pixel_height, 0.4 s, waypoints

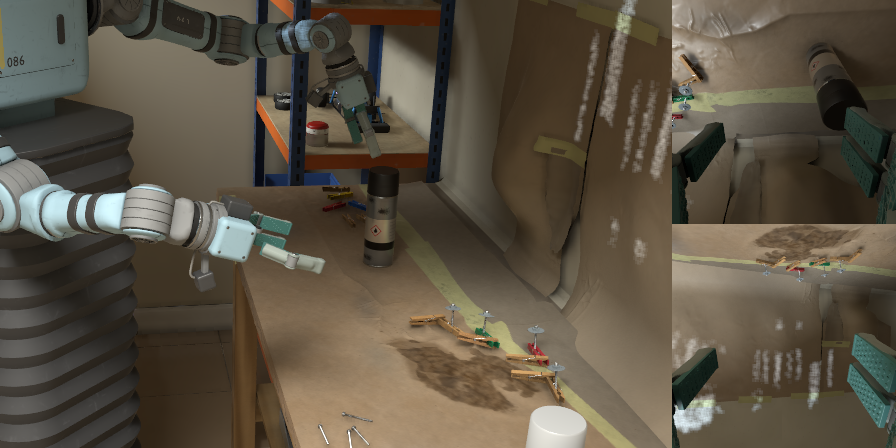R -24 501 1230, 84 34 41, -44 2 90, 110. L 89 497 1784, 37 93 8, -18 -1 98, 100. Camera 785, 2 35 94, 100 -5 0

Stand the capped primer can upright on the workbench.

R300250284 L369142293500500500500
